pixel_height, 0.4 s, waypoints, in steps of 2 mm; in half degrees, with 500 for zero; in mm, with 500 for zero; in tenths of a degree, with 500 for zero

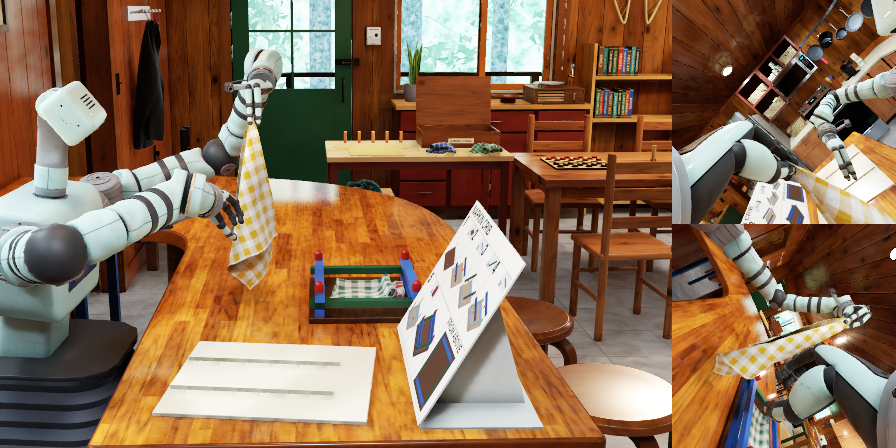R -200 416 1621, 39 82 41, 4 -47 88, 30, tips 13 18 105, 18 60 105, 3 60 105. L -173 226 1777, 1 85 -52, -2 52 85, 0, tips 12 -38 104, 18 -41 105, 4 -34 103. Base. Camera 1626, 0 24 97, 100 0 0

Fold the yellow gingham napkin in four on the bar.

R230225606500485487500t500500500i500500500m500499499 L252119700t505474486i496521488m501505496 B500500500
